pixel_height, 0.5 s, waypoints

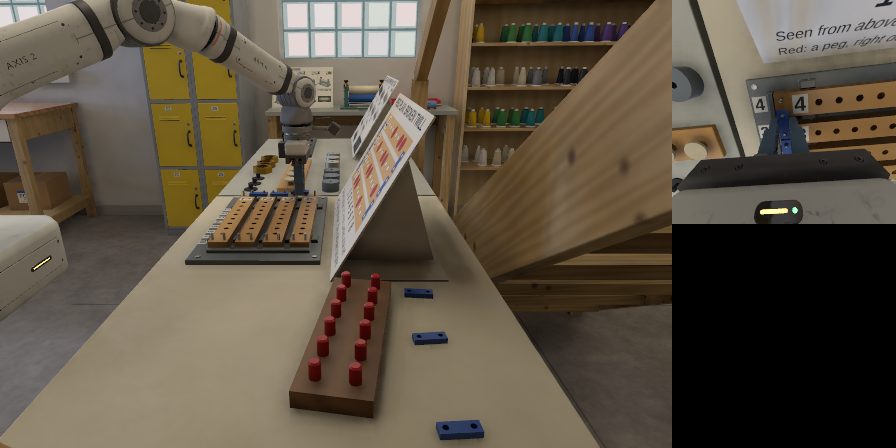R -89 301 1056, 0 100 1, -4 1 -100, 15. Camera 348, 0 35 94, 100 1 0

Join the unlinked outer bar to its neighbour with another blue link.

R299190039500500500485
